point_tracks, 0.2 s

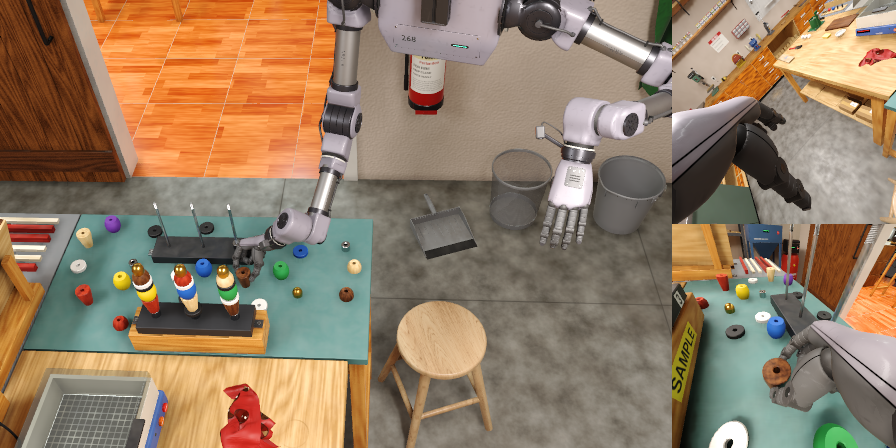R -247 134 1850, -26 89 37, -74 -43 52, 19, tips 14 23 124, 23 70 125, 5 44 71, -11 40 63, -27 38 57. L 449 -6 1406, 5 68 73, 34 -70 63, 96, tips 15 12 123, 26 -105 124, 5 -106 125, -16 -106 122, -40 -102 103. Base. Camera 1482, -5 -68 -73
0: (253.9, 233.0, 1.806)
1: (249.5, 275.4, 1.840)
2: (239.8, 268.7, 1.860)
3: (0.014, 0.023, 0.124)
4: (0.023, 0.070, 0.125)
5: (0.005, 0.044, 0.071)
6: (-0.011, 0.040, 0.063)
7: (-0.027, 0.038, 0.057)
10: (563.5, 178.0, 1.318)
11: (555.5, 200.9, 1.442)
12: (547.9, 240.1, 1.369)
13: (0.015, 0.012, 0.123)
14: (0.026, -0.105, 0.124)
15: (0.005, -0.106, 0.125)
16: (-0.016, -0.106, 0.122)
17: (-0.040, -0.102, 0.103)
base: (0.000, 0.000, 0.000)

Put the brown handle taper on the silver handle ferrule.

0: (253.1, 228.7, 1.794)
1: (246.8, 270.2, 1.831)
2: (240.7, 266.1, 1.844)
3: (0.016, 0.036, 0.121)
4: (0.022, 0.056, 0.122)
5: (0.005, 0.044, 0.069)
6: (-0.011, 0.040, 0.061)
7: (-0.027, 0.038, 0.056)
